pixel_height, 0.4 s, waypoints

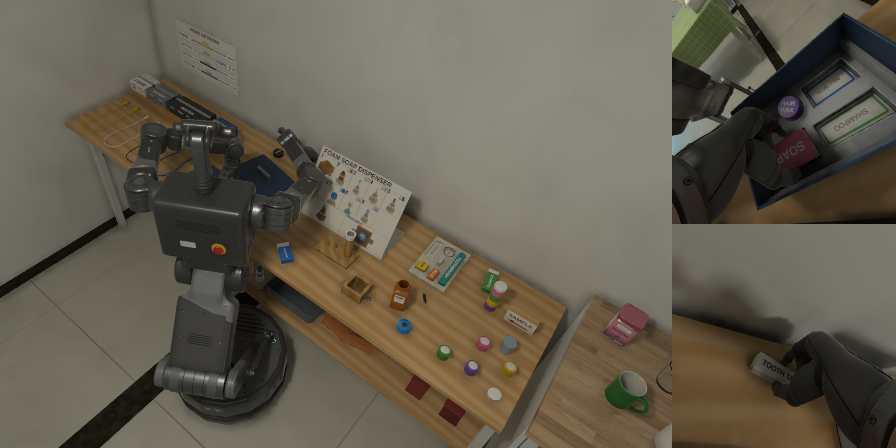R -26 1457 1739, 0 100 0, 87 0 50, 14, tips 15 27 124, 16 67 125, 7 45 63, -10 42 56, -22 42 51. L -349 1436 1514, 16 96 21, 58 -26 77, 38, tips 15 -10 124, 15 -82 125, 6 -44 72, -10 -40 63, -21 -39 57. Base. Camera 1482, 6 72 69, 100 -8 0

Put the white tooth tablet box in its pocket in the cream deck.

R305155095499495500486t501516496i502484495m500499501r500500500l501500500 L227191045500500500501t500500500i500500500m500500503r500500503l501500503 B500500500
